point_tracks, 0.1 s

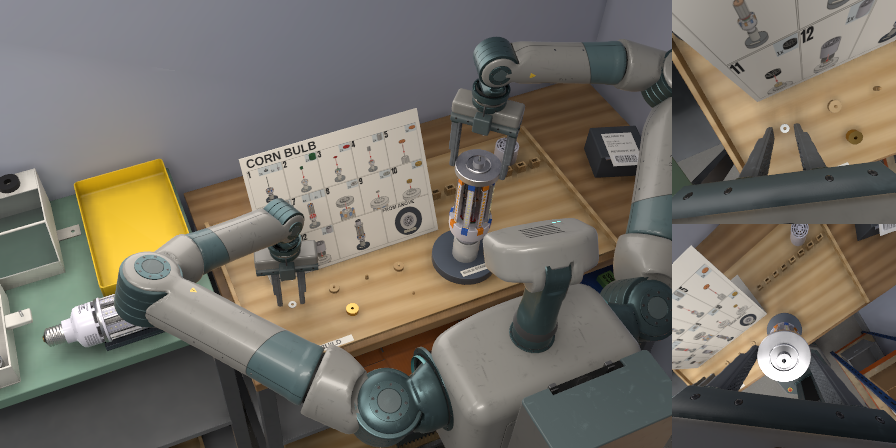R 289 -119 1617, 2 65 76, 92 29 -27, 93. L -99 163 1755, 3 66 76, 99 -10 6, 37. Base. Camera 1468, -2 -65 -76
0: (485.0, 119.6, 1.526)
1: (451.0, 156.7, 1.632)
2: (504.8, 171.6, 1.602)
10: (285.8, 263.4, 1.665)
11: (302.8, 295.6, 1.757)
12: (276.8, 298.4, 1.754)
base: (0.000, 0.000, 0.000)

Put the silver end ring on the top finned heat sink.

0: (484.6, 122.4, 1.531)
1: (452.1, 159.6, 1.636)
2: (502.8, 173.7, 1.608)
10: (285.9, 263.3, 1.665)
11: (302.8, 295.6, 1.757)
12: (276.9, 298.4, 1.754)
